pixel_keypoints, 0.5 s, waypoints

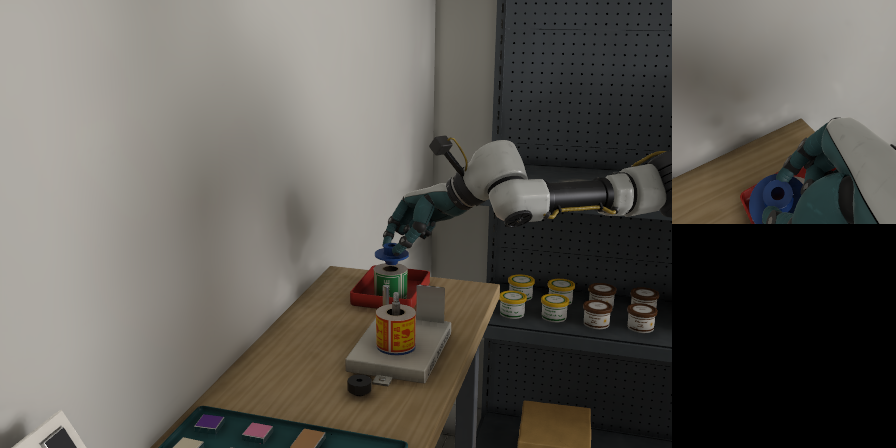R 97 34 1422, -57 82 3, -37 -29 88, 11, tips 15 28 124, 15 66 125, 7 44 67, -10 40 59, -21 40 54. Base. Camera 589, -2 -95 -31

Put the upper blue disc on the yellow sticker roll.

R597446422562547417554541410t501513497i501486496m500501496r499502496l500501498 B500500500
